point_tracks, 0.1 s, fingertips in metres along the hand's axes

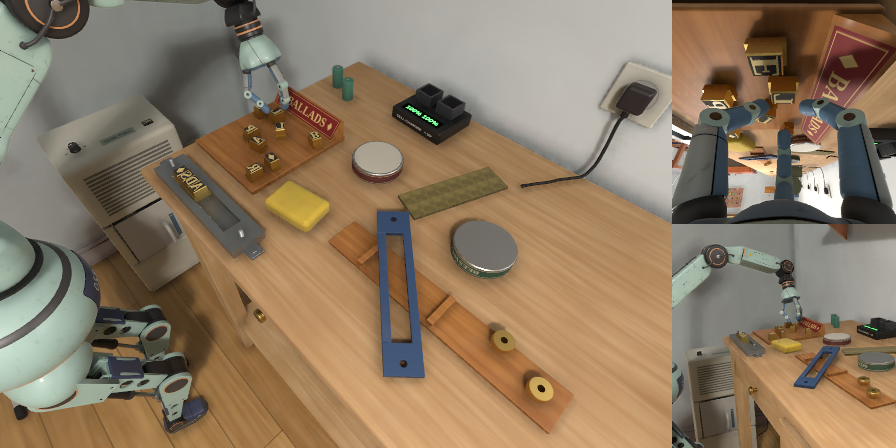R -140 -289 907, 30 81 51, 94 -34 0, 40, tips 0 -28 147, 24 14 146, -24 14 146. Base. Camera 1577, 0 -63 -78
0: (256.2, 50.2, 0.846)
1: (264.6, 106.6, 0.907)
2: (288.2, 98.0, 0.907)
3 thumb: (0.000, -0.028, 0.147)
4 index: (0.024, 0.014, 0.146)
5 middle: (-0.024, 0.014, 0.146)
base: (0.000, 0.000, 0.000)

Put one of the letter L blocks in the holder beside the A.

0: (257.0, 55.2, 0.854)
1: (265.3, 110.8, 0.916)
2: (288.6, 102.3, 0.916)
4 index: (0.024, 0.015, 0.146)
